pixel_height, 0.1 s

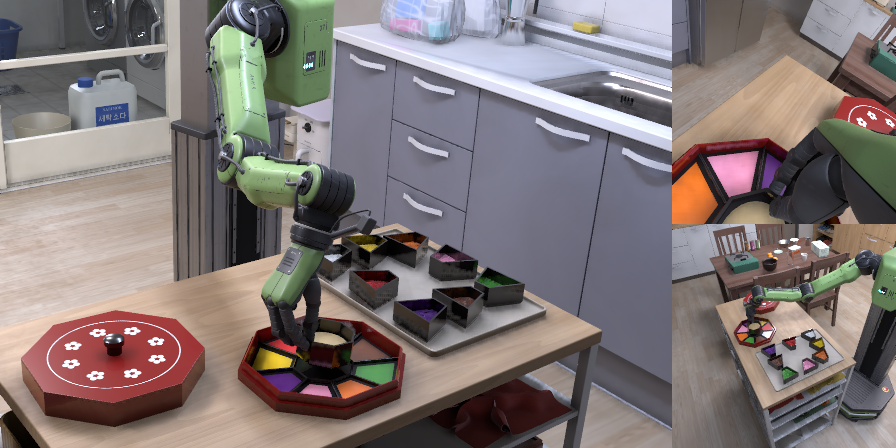R -10 718 1245, 22 98 3, -72 18 -67, 0, tips 15 39 125, 24 54 125, 6 53 125, -10 43 56. Base. Camera 788, 2 39 92, 100 -5 0

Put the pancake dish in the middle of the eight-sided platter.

R302346053500500499500t500511496i499496498m499494497r500499501 B500500500
